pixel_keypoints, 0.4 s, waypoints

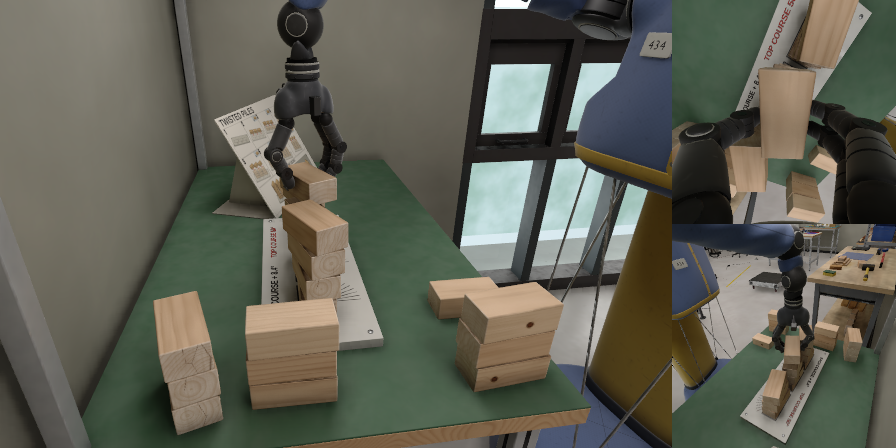R -57 -94 818, 1 90 43, 84 -24 49, 55, tips 0 -39 176, 15 38 178, -15 39 178. Base. Camera 486, 0 -90 -43

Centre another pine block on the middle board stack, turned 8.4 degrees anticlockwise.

R468355518457450521483442512t500514497i500488498m500490498 B500501500
